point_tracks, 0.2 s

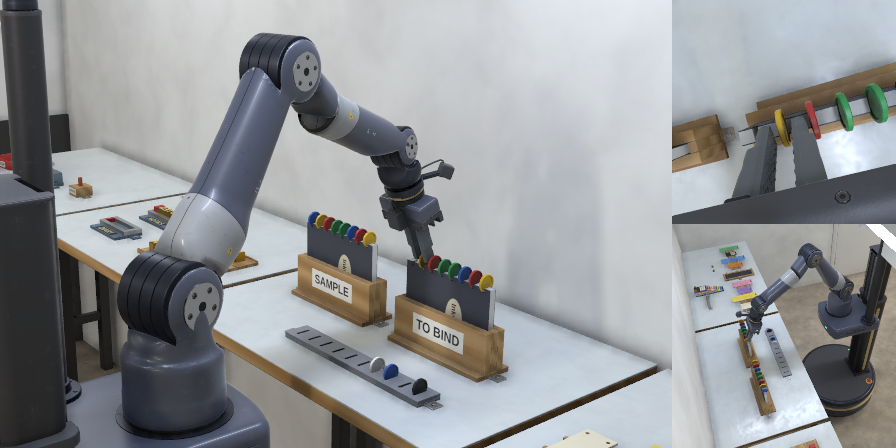R 159 53 1826, 27 83 48, 62 23 -75, 16. Base. Camera 1569, 1 -96 -28
0: (406.3, 196.3, 1.769)
1: (415.3, 249.6, 1.840)
2: (428.8, 254.5, 1.813)
base: (0.000, 0.000, 0.000)

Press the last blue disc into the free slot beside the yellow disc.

0: (396.9, 192.7, 1.743)
1: (405.9, 247.2, 1.814)
2: (419.5, 252.2, 1.787)
base: (0.000, 0.000, -0.001)
